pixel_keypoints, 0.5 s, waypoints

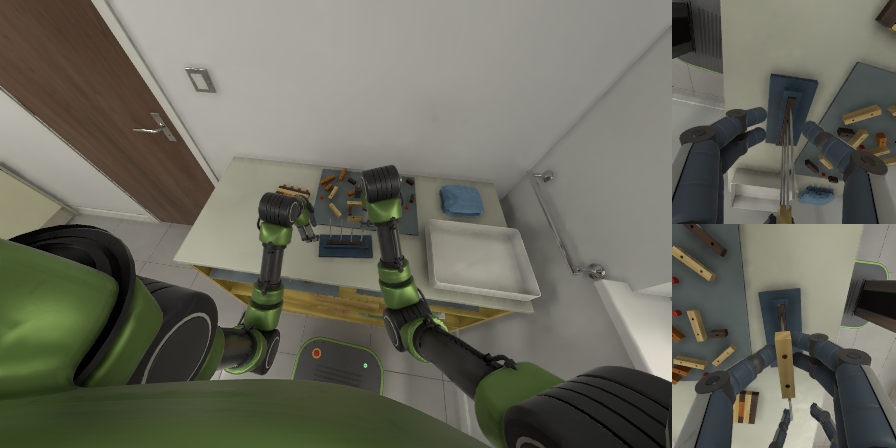R 96 -19 723, -2 57 82, -2 82 -57, 11, tips 0 -14 145, 12 14 147, -12 14 147. L -76 20 754, 28 51 81, -3 -84 54, 35, tips 0 27 146, 12 -25 146, -12 -25 146. Base. Camera 800, 0 -54 -84

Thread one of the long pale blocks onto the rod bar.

R546475592527502567528509577t500505498i500496499m500496499 L462477500477495503477520496t500499501i500500500m500500500
